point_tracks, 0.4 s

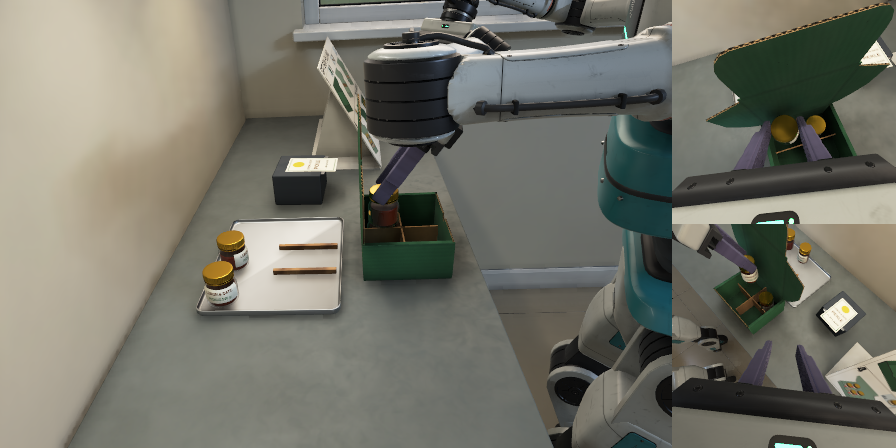R 184 -255 1008, -35 92 18, -63 -37 68, 45. L 81 -61 819, -50 69 53, 18 -51 84, 48. Base. Camera 523, -5 -86 -51
0: (444.7, 45.3, 0.986)
1: (434.5, 104.8, 0.986)
2: (411.2, 98.7, 1.030)
10: (424.1, 131.3, 0.755)
11: (384.3, 178.4, 0.847)
12: (380.3, 196.2, 0.790)
base: (0.000, 0.000, 0.000)

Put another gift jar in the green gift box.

10: (422.9, 161.9, 0.782)
11: (384.1, 205.5, 0.870)
12: (380.8, 221.9, 0.821)
